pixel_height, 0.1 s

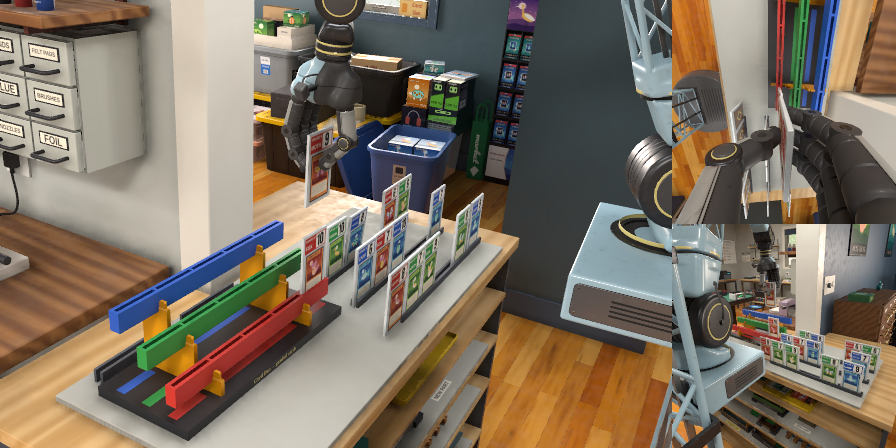R -8 388 1178, -8 99 6, -85 -10 52, 0, tips 0 -13 175, 30 9 178, 0 9 178, -30 10 178. Base. Camera 743, 2 40 92, 100 -5 0

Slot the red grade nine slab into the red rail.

R298173337499500501500t500529484i500484493m500482492r500486493 B500500500
